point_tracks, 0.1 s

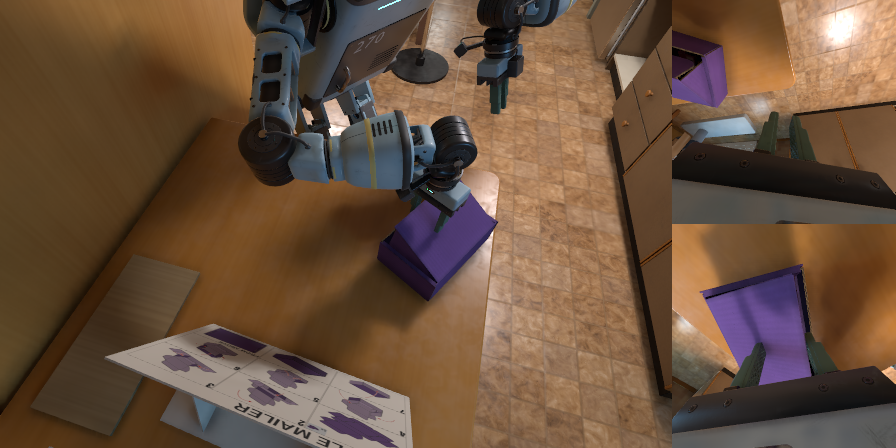R 193 -14 811, -1 58 82, -70 -59 41, 54. L 380 -276 893, 24 73 64, 68 -60 42, 17. Base. Camera 1544, 1 -57 -82
0: (438.9, 178.3, 0.713)
1: (440.2, 226.7, 0.796)
2: (412.4, 206.4, 0.826)
10: (499.2, 52.7, 0.816)
11: (501.5, 101.2, 0.901)
12: (493.5, 108.6, 0.885)
base: (0.000, 0.000, 0.000)

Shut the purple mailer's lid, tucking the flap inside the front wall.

0: (435.8, 183.1, 0.725)
1: (435.5, 228.9, 0.811)
2: (410.0, 209.6, 0.838)
10: (499.5, 53.2, 0.816)
11: (501.8, 101.6, 0.901)
12: (493.8, 109.0, 0.885)
